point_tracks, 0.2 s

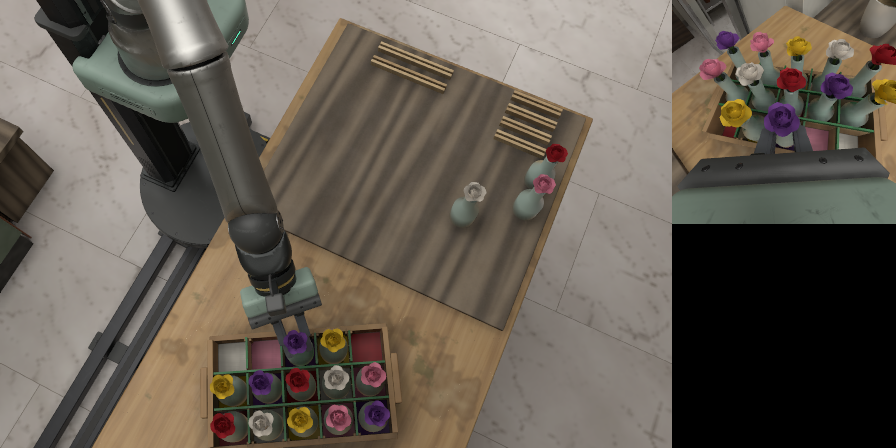R -61 193 978, 23 85 48, -94 32 -10, 21. Base. Camera 1946, 0 -33 -94
0: (275.3, 283.8, 0.921)
1: (308.5, 340.2, 0.980)
2: (284.1, 348.8, 0.976)
base: (0.000, 0.000, 0.000)

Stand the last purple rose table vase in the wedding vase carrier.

0: (275.5, 285.2, 0.928)
1: (302.4, 343.1, 0.987)
2: (290.5, 347.4, 0.984)
